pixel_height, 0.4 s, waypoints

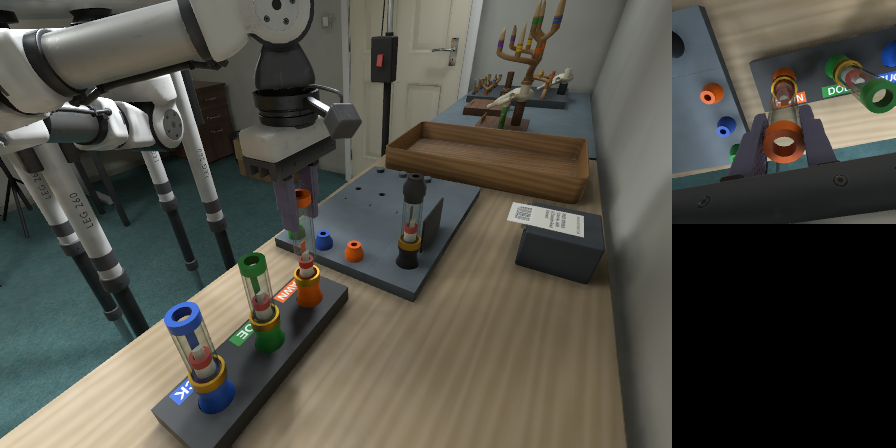R -54 209 355, 0 100 0, -54 0 -84, 30. Camera 387, -2 54 84, 100 4 0

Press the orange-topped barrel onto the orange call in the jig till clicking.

R300220168500500500487
